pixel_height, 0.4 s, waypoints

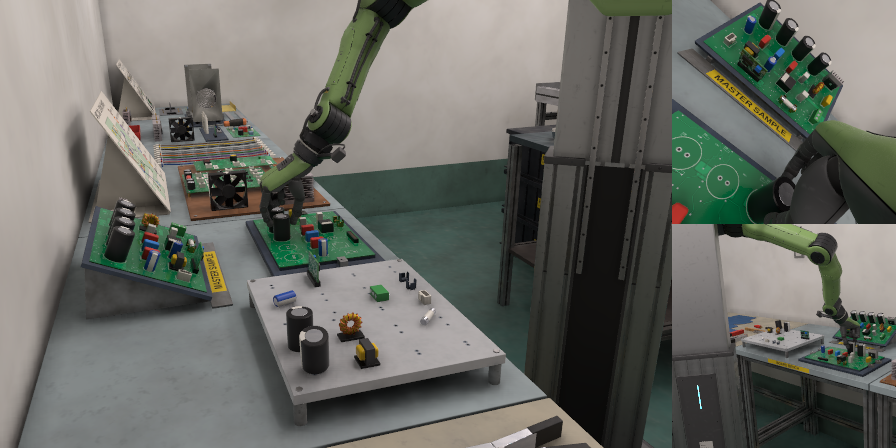R -121 398 1179, -4 99 13, -97 0 -25, 19, tips 16 23 124, 16 70 125, 6 45 63, -11 43 56. Base. Camera 414, -1 33 94, 100 2 0

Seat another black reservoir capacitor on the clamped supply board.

R280214027501500500510t500492500i500507500m500499505r500499504
